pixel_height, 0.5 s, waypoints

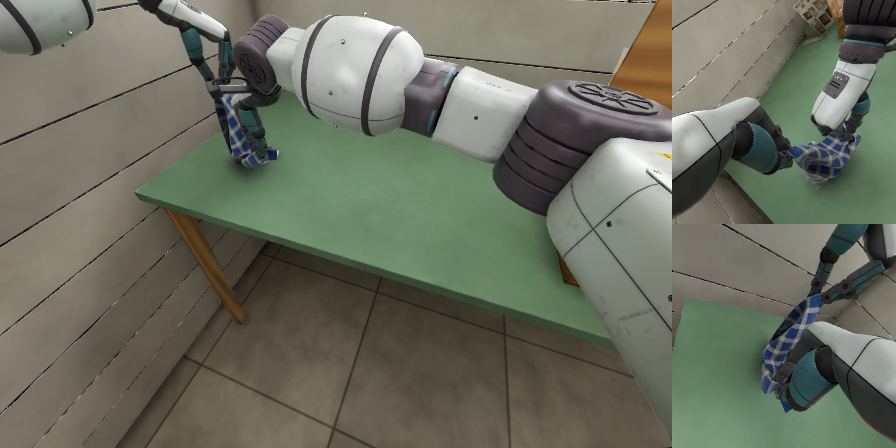R -194 347 600, -1 100 1, -53 -1 85, 0, tips 21 39 151, 30 56 153, 6 56 152. L -281 235 698, 0 100 0, -89 0 -46, 0, tips 21 -47 154, 31 -63 155, 6 -59 153. Base. Camera 441, 0 72 69, 100 0 0

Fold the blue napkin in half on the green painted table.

R268129160500502500501t502506498i499495497m500500500 L223077234500491500500t502482494i498512495m500503498 B500500500
